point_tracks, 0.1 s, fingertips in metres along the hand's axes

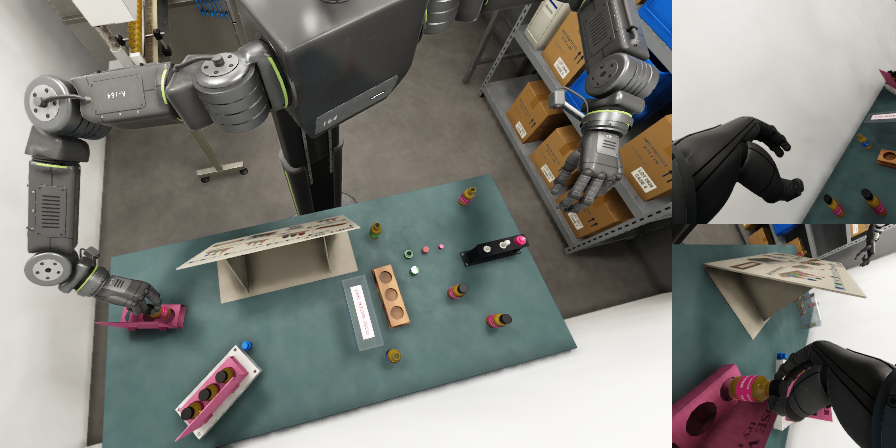R -439 197 705, 5 78 63, 99 -10 4, 18, tips 13 23 104, 20 54 105, 5 53 105, -8 36 47, -18 35 42. L 402 -47 540, -16 72 67, 21 -64 74, 37, tips 13 -15 104, 20 -64 105, 5 -65 105, -8 -33 55, -18 -33 50. Base. Camera 853, -1 -38 -93
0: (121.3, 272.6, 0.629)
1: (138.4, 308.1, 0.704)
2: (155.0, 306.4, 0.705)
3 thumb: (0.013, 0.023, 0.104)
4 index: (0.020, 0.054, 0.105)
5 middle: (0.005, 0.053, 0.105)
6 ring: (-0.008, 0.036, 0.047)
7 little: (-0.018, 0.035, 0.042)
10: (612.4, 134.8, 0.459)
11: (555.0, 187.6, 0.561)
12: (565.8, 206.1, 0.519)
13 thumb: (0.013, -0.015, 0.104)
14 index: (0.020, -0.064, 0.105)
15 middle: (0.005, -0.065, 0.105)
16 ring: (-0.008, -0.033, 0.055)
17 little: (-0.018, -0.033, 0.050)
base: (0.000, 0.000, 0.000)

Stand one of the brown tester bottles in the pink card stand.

0: (124.3, 277.1, 0.639)
1: (144.3, 311.0, 0.715)
2: (154.2, 310.0, 0.715)
3 thumb: (0.014, 0.030, 0.102)
4 index: (0.019, 0.049, 0.104)
5 middle: (0.005, 0.051, 0.103)
10: (612.5, 134.9, 0.459)
11: (554.9, 187.6, 0.561)
12: (565.9, 206.3, 0.518)
13 thumb: (0.013, -0.014, 0.104)
15 middle: (0.005, -0.065, 0.106)
16 ring: (-0.008, -0.034, 0.055)
17 little: (-0.018, -0.033, 0.049)
